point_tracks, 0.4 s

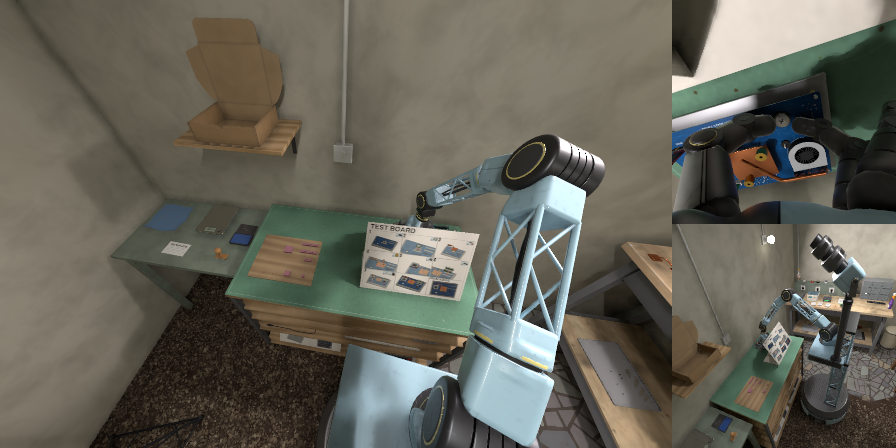R 377 88 1114, -1 66 75, -88 -36 31, 19, tips 0 -22 158, 30 124 158, 0 20 160, -30 123 158. Base. Head 15 48. Camera 1740, 0 -67 -74
0: (417.8, 224.9, 1.024)
1: (414.7, 242.3, 1.108)
2: (407.0, 239.3, 1.120)
3: (0.000, -0.022, 0.158)
4: (0.030, 0.124, 0.158)
5: (0.000, 0.020, 0.160)
6: (-0.030, 0.123, 0.158)
base: (0.000, 0.000, 0.000)
head: (0.260, 0.836)

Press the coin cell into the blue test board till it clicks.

0: (418.2, 223.8, 1.019)
1: (415.1, 241.3, 1.103)
2: (407.3, 238.3, 1.115)
3: (0.000, -0.023, 0.158)
4: (0.030, 0.124, 0.157)
6: (-0.030, 0.125, 0.157)
